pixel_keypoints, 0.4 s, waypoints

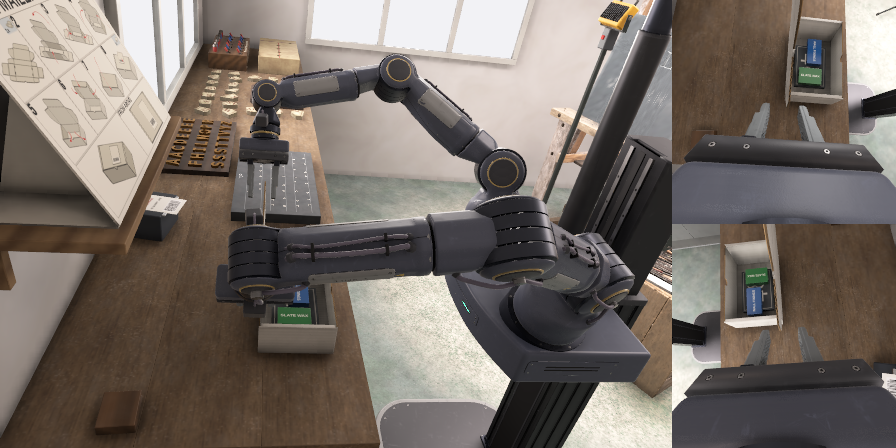R -168 -71 1120, -3 99 -9, -99 -5 -15, 40. L -131 123 808, -15 36 92, 99 5 14, 40. Base. Camera 1584, 12 -85 -52

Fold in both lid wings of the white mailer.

R431418509442493491415491491 L423607568440621563406620563 B500500500
